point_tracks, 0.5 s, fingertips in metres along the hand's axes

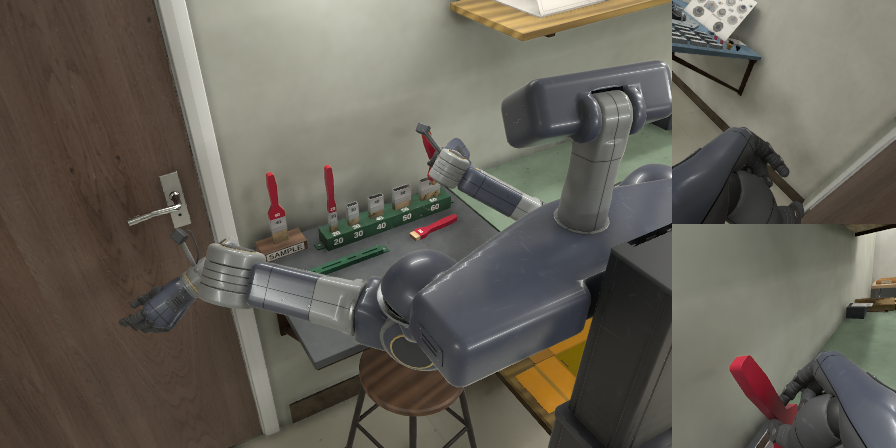R 253 -165 1472, -31 15 94, 75 -57 34, 7, tips 15 31 124, 15 61 125, 7 44 67, -10 41 60, -22 40 55. L -427 184 1205, -83 26 49, 24 -63 74, 18, tips 15 -24 125, 16 -70 126, 6 -44 74, -10 -40 66, -21 -39 59. Base. Camera 959, -7 -80 -60
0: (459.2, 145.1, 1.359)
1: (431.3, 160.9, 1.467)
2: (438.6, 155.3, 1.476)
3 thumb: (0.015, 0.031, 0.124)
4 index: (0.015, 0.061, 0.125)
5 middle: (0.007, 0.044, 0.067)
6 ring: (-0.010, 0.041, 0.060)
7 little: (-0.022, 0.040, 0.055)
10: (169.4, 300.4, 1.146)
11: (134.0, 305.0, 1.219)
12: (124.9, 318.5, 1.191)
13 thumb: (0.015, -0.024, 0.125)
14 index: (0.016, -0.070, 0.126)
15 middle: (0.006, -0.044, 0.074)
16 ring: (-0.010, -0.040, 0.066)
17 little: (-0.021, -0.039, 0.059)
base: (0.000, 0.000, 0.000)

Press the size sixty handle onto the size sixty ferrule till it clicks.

0: (455.3, 149.3, 1.393)
1: (428.0, 154.4, 1.504)
2: (434.5, 152.1, 1.510)
3 thumb: (0.015, 0.035, 0.123)
4 index: (0.016, 0.058, 0.124)
5 middle: (0.006, 0.044, 0.066)
7 little: (-0.021, 0.041, 0.055)
10: (169.4, 300.5, 1.146)
11: (133.9, 305.0, 1.219)
12: (124.9, 318.5, 1.191)
13 thumb: (0.016, -0.024, 0.125)
14 index: (0.015, -0.069, 0.126)
16 ring: (-0.010, -0.040, 0.065)
